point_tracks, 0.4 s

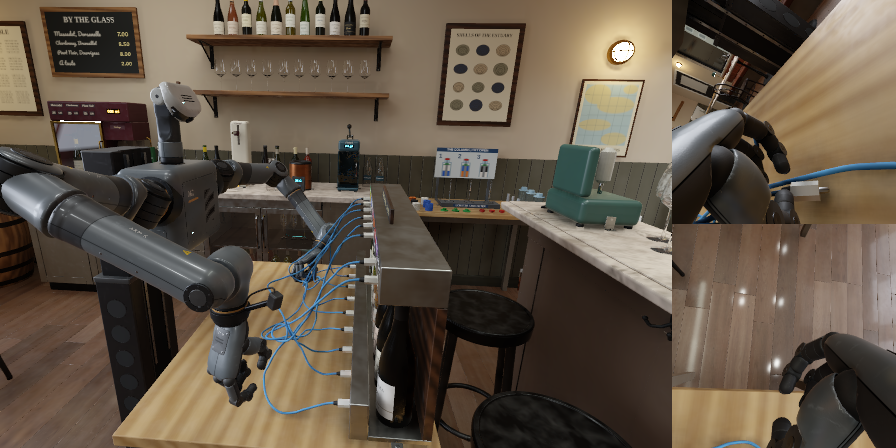R -145 283 652, 36 64 67, -47 75 -46, 12, tips 17 26 108, 26 66 109, 6 44 75, -13 40 66. L -119 228 1365, 4 99 -11, 87 2 49, 6, tips 17 -31 108, 25 -62 109, 6 -44 75, -13 -40 67. Base. Camera 636, 2 -96 -28
0: (218.7, 350.2, 0.571)
1: (261.6, 368.2, 0.659)
2: (251.6, 384.7, 0.645)
3: (0.017, 0.026, 0.108)
4: (0.026, 0.066, 0.109)
5: (0.006, 0.044, 0.075)
6: (-0.013, 0.040, 0.066)
10: (303.1, 250.9, 1.378)
11: (307.1, 281.8, 1.371)
12: (301.0, 282.2, 1.358)
13: (0.017, -0.031, 0.108)
14: (0.025, -0.062, 0.109)
15: (0.006, -0.044, 0.075)
16: (-0.013, -0.040, 0.067)
base: (0.000, 0.000, 0.000)

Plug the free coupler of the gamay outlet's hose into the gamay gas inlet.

3: (0.018, 0.026, 0.108)
4: (0.026, 0.066, 0.108)
5: (0.006, 0.044, 0.074)
6: (-0.013, 0.041, 0.066)
10: (304.9, 247.8, 1.391)
11: (308.9, 278.3, 1.385)
12: (302.9, 278.7, 1.372)
